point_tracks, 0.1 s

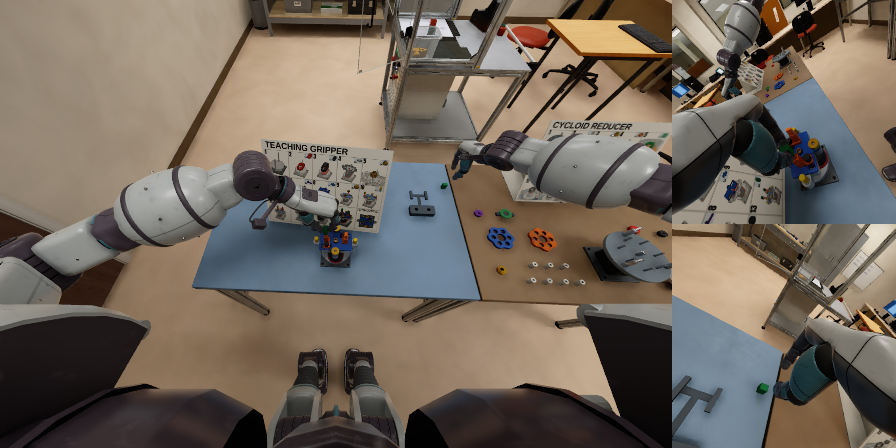R 461 -205 862, 0 45 90, 13 -89 44, 14, tips 21 34 154, 23 82 154, 8 54 93. L -32 10 647, 10 50 86, -99 15 3, 0, tips 22 -44 153, 24 -72 154, 9 -55 79. Base. Head 0 60. Camera 748, 0 -50 -87
0: (471.9, 146.2, 0.754)
1: (455.3, 173.2, 0.854)
2: (454.4, 166.3, 0.869)
3: (0.021, 0.034, 0.154)
4: (0.023, 0.082, 0.154)
5: (0.008, 0.054, 0.093)
10: (316.6, 202.5, 0.544)
11: (320.4, 227.0, 0.648)
12: (327.3, 226.0, 0.647)
13: (0.022, -0.044, 0.153)
14: (0.024, -0.072, 0.154)
15: (0.009, -0.055, 0.079)
base: (0.000, 0.000, 0.000)
head: (-0.001, 1.051)

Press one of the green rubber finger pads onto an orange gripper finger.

0: (471.8, 146.2, 0.754)
1: (455.3, 173.1, 0.855)
2: (454.3, 166.3, 0.869)
3: (0.021, 0.033, 0.153)
10: (316.3, 203.6, 0.549)
11: (320.2, 227.8, 0.652)
12: (327.0, 226.8, 0.651)
13: (0.025, -0.067, 0.145)
14: (0.028, -0.052, 0.146)
15: (0.009, -0.056, 0.079)
